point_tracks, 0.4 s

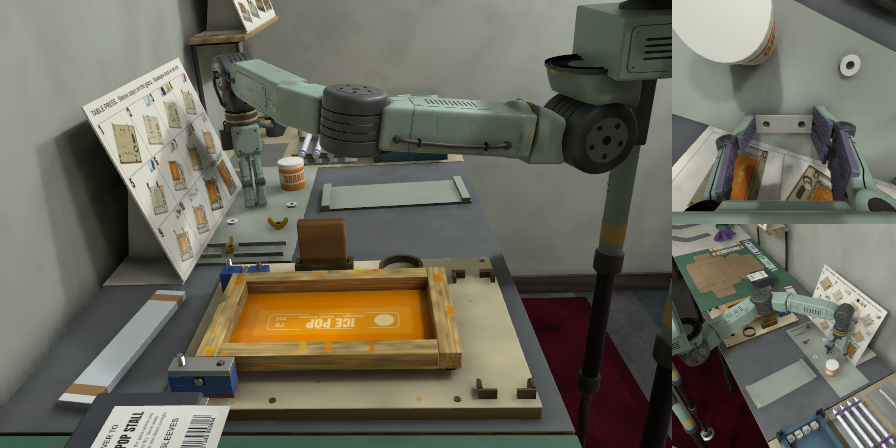R -175 -67 1194, 7 91 42, 29 38 -88, 69. Base. Camera 454, -7 -90 -42
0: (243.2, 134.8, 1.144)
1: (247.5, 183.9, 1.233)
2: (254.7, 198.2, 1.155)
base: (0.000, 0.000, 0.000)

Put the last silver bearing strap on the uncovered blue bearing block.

0: (242.3, 128.8, 1.097)
1: (237.9, 183.7, 1.172)
2: (264.4, 191.3, 1.122)
